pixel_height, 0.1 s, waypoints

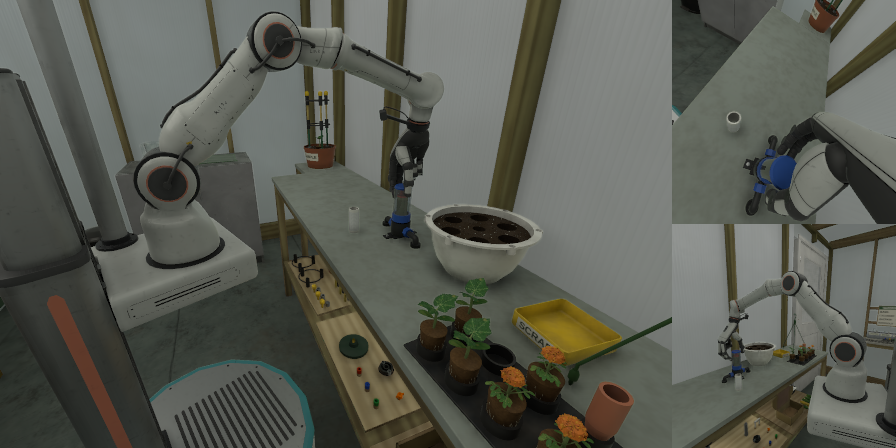R 205 304 928, 2 94 -35, -12 35 93, 63, tips 22 24 177, 34 109 178, 9 109 177, -14 58 93, -30 55 84. Base. Camera 455, -1 41 91, 100 2 0

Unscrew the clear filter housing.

R402190151500580498501t500500500i500501499m500500500r500499501l500500500 B500500500
